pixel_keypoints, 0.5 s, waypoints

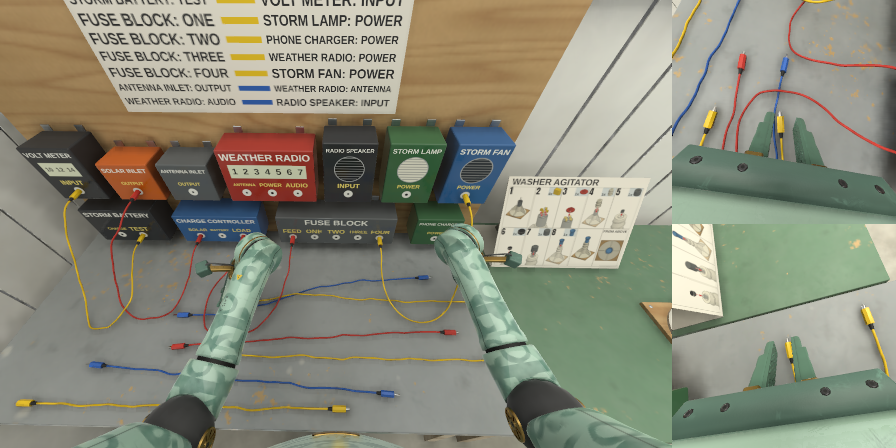R 371 163 666, 58 57 58, -5 74 -67, 20. L -275 180 655, -58 56 59, -3 -74 68, 26. Base. Head 0 47. Camera 1477, 0 -68 -74

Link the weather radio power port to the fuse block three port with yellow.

R624584556635604550641625552 L412589572397605563393629566 B500500500
